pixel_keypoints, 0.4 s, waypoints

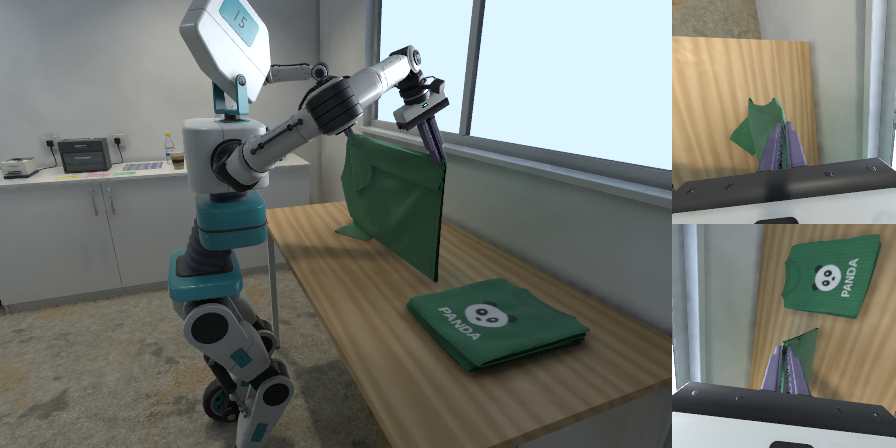R 271 -174 1004, 44 78 45, -83 54 -14, 8. L 52 -374 1559, 43 78 45, 83 -54 14, 7. Base. Camera 1338, 0 -94 -34

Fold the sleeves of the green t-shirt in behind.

R597360525616414524606424523 L507336516523372516516379515 B500500500
